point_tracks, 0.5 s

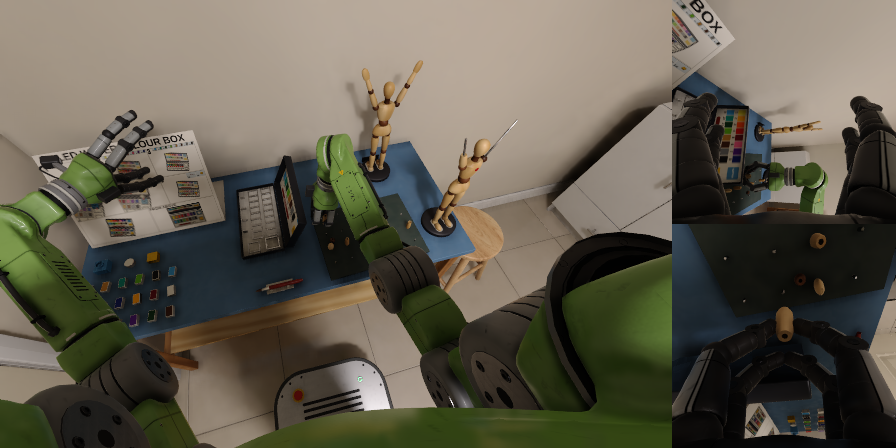R -49 -20 810, -19 55 81, 12 84 -54, 12, tips 18 -13 147, 18 15 146, -18 6 144, -18 -6 144. L -400 -152 569, 38 -66 65, 35 -55 -76, 126, tips 19 74 147, 18 -74 146, -18 -74 147, -18 74 147. Base. Head -13 57. Camera 1526, 0 -54 -84
0: (325.1, 190.4, 0.712)
1: (318.2, 212.1, 0.818)
2: (319.1, 220.8, 0.801)
3: (0.018, -0.013, 0.147)
4: (0.018, 0.015, 0.146)
5: (-0.018, 0.006, 0.144)
6: (-0.018, -0.006, 0.144)
10: (88.3, 182.2, 0.491)
11: (137.0, 121.2, 0.513)
12: (150.0, 174.2, 0.624)
13: (0.019, 0.074, 0.147)
14: (0.018, -0.074, 0.146)
15: (-0.018, -0.074, 0.147)
16: (-0.018, 0.074, 0.147)
base: (0.000, 0.000, 0.000)
head: (-0.223, 0.998)

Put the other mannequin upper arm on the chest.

0: (325.1, 188.1, 0.705)
1: (318.3, 212.0, 0.808)
2: (318.9, 217.5, 0.797)
3: (0.018, 0.000, 0.142)
4: (0.018, -0.002, 0.139)
5: (-0.018, -0.001, 0.140)
6: (-0.018, 0.001, 0.140)
10: (85.3, 179.4, 0.485)
11: (134.8, 117.9, 0.508)
12: (148.3, 172.0, 0.619)
13: (0.019, 0.075, 0.147)
